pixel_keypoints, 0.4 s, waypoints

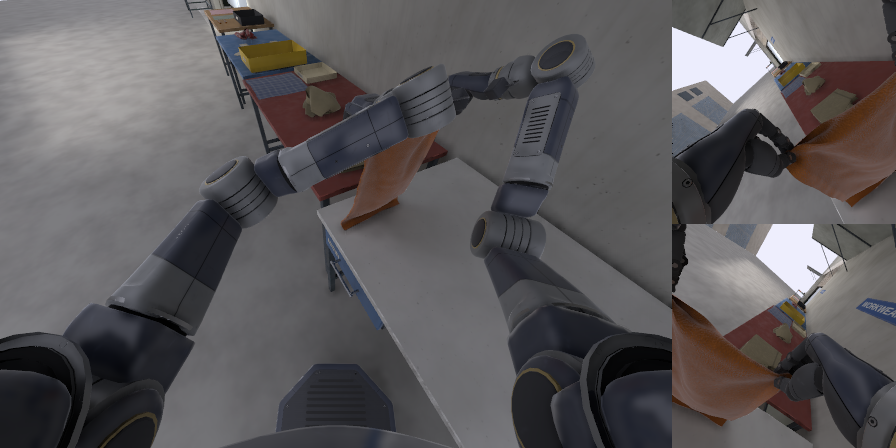R 265 -280 581, -20 34 92, -52 -83 19, 0, tips 15 37 124, 22 51 126, 2 49 125, -12 47 122, -28 49 110. L 67 -201 520, -12 31 94, 32 91 -26, 2, tips 18 -36 125, 22 -54 127, 9 -53 127, -13 -47 122, -27 -49 109. Base. Head 0 52. Camera 1482, 0 -62 -79

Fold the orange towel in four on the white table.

R645288486610358487605349488t506542476i495474487m503490494r500500500l500500500 L553323481536392484534384482t503458476i496528486m496515492l500500500 B500500500 E499500
